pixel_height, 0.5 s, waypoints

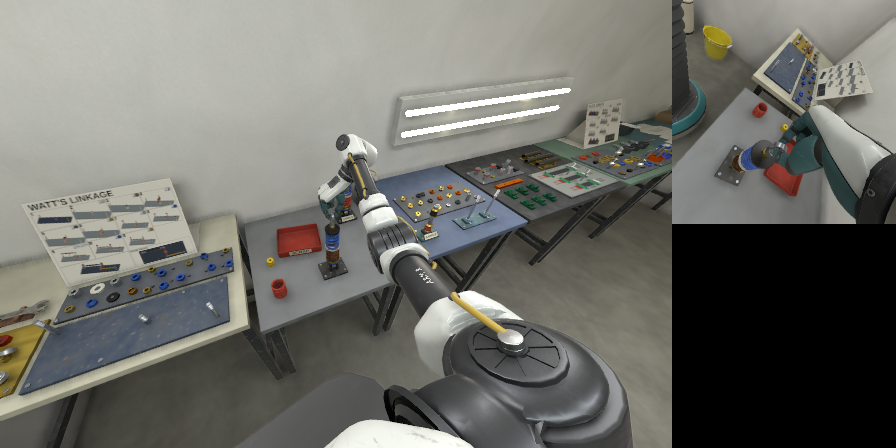R -14 499 574, 0 100 0, -93 0 -37, 0, tips 16 36 124, 16 56 125, 7 45 63, -10 42 56, -22 41 51. Base. Head -32 43. Camera 807, 0 68 73, 100 0 0

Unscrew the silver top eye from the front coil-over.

R331215306500565500519t499489500i499515500m500499505r500498506l501498506 B500500500 E501500
